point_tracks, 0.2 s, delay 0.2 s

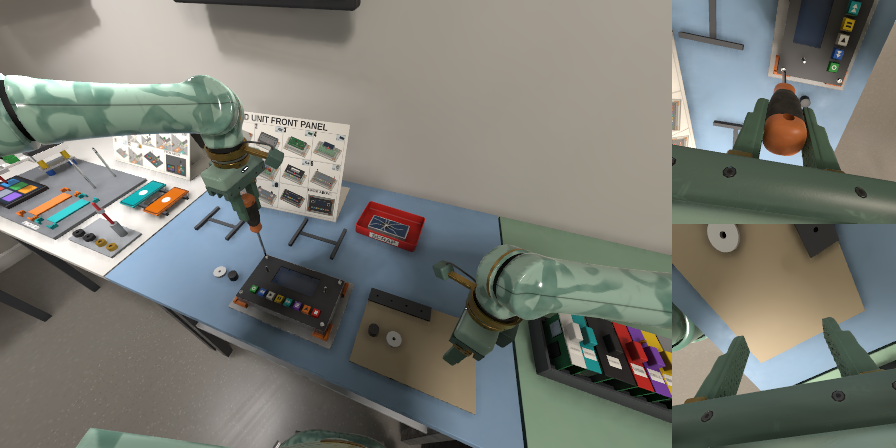R 232 217 452, 1 70 71, 64 -55 53, 73. L -186 -31 517, 0 69 72, -39 67 -63, 31. Base. Camera 573, 0 -69 -72
0: (486.4, 310.0, 0.367)
1: (448.5, 359.4, 0.427)
2: (466.9, 319.4, 0.477)
10: (230.7, 159.0, 0.430)
11: (240.9, 216.0, 0.500)
12: (255.6, 201.1, 0.533)
base: (0.000, 0.000, 0.000)

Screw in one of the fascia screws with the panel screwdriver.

0: (486.6, 310.1, 0.366)
1: (448.6, 359.5, 0.427)
2: (467.0, 319.5, 0.477)
10: (231.1, 160.5, 0.433)
11: (245.8, 212.2, 0.514)
12: (251.5, 206.4, 0.526)
base: (0.000, 0.000, -0.001)
